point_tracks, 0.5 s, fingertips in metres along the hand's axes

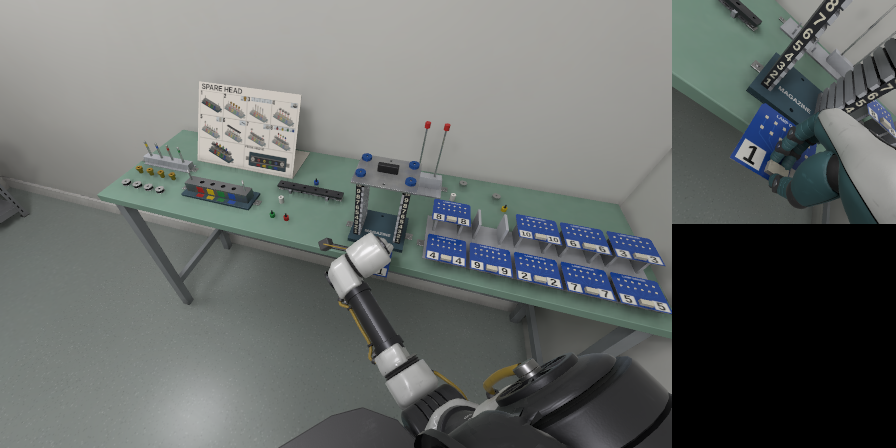R 87 114 834, 2 67 74, 29 -71 64, 9, tips 14 34 125, 24 58 126, 7 58 125, -10 43 56, -22 42 51. Base. Head -28 45. Camera 713, 0 -70 -71
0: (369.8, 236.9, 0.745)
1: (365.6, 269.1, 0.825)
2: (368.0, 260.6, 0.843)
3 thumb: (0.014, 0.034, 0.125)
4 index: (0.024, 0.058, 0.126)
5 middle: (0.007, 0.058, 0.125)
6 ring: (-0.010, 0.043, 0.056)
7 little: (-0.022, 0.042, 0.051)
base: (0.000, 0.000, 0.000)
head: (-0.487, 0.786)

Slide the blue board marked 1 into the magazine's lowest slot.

0: (372.2, 227.7, 0.766)
1: (368.1, 258.5, 0.850)
2: (369.7, 252.9, 0.862)
3 thumb: (0.016, 0.050, 0.120)
4 index: (0.023, 0.051, 0.123)
5 middle: (0.006, 0.049, 0.121)
7 little: (-0.021, 0.041, 0.051)
